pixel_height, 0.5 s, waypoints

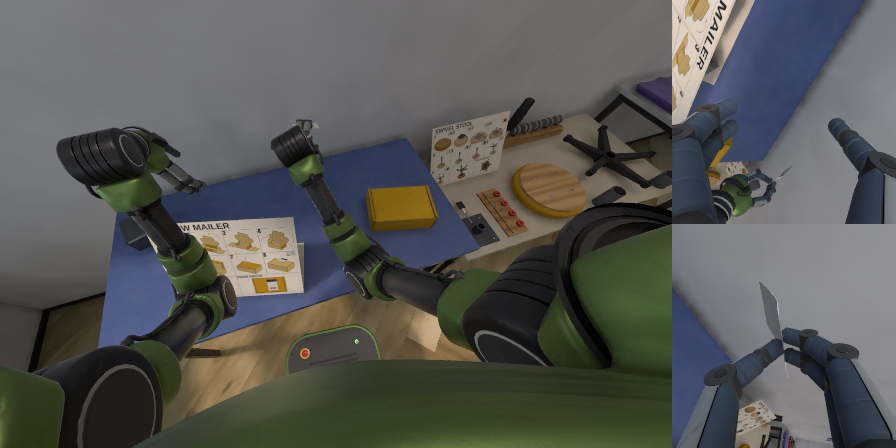R -92 507 621, 3 21 98, 0 -98 21, 0, tips 0 -8 145, 12 5 146, -12 5 146. L -373 455 408, 9 92 39, -59 -27 76, 92, tips 0 55 146, 12 -54 147, -12 -54 147. Base. Camera 852, 0 87 49, 100 0 0

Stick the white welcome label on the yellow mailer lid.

R306128346500500500501t500509496i500494497m500493497 L185169398500500500501t500500500i500500500m500501500 B492405418
